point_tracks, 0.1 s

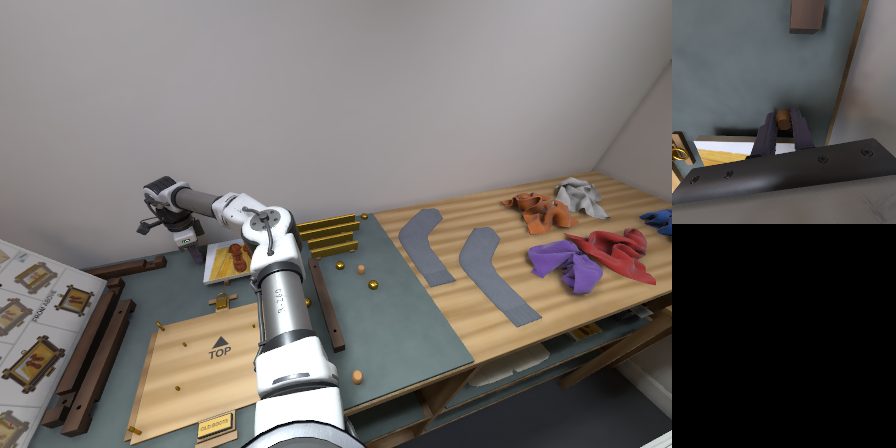R -417 96 754, 1 77 64, -53 -54 66, 21. Base. Camera 1430, 0 -77 -64
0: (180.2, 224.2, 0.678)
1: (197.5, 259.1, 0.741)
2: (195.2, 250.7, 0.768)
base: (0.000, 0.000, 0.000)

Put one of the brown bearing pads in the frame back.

0: (176.1, 225.1, 0.648)
1: (193.8, 259.1, 0.718)
2: (192.7, 254.7, 0.731)
